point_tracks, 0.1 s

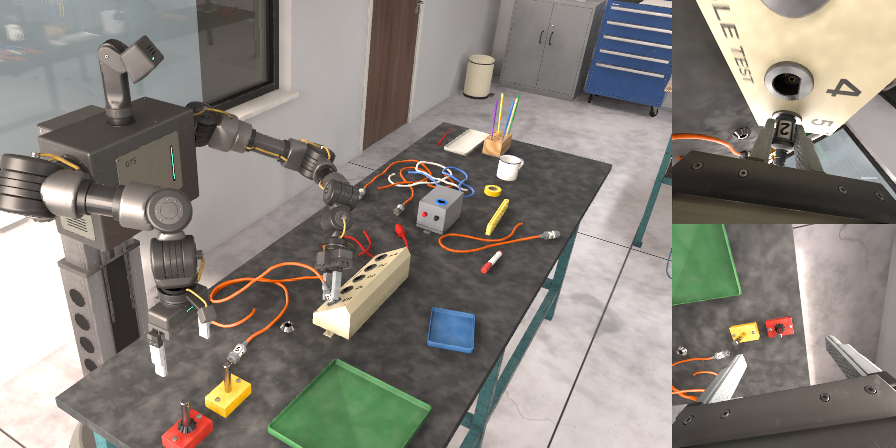R -285 235 1154, -5 86 51, -48 43 -76, 110. L -14 192 1661, -8 96 -27, 61 -17 -77, 26. Base. Camera 1091, 4 -86 -51
0: (177.4, 297.3, 1.093)
1: (205.2, 329.1, 1.204)
2: (158.4, 369.7, 1.104)
10: (333.3, 251.0, 1.693)
11: (335.2, 293.7, 1.644)
12: (324.7, 295.0, 1.679)
base: (0.000, 0.000, 0.000)

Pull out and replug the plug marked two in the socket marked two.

0: (177.3, 297.3, 1.093)
1: (205.2, 329.1, 1.203)
2: (158.3, 369.7, 1.104)
10: (333.1, 250.0, 1.693)
11: (332.0, 293.1, 1.653)
12: (327.5, 293.7, 1.668)
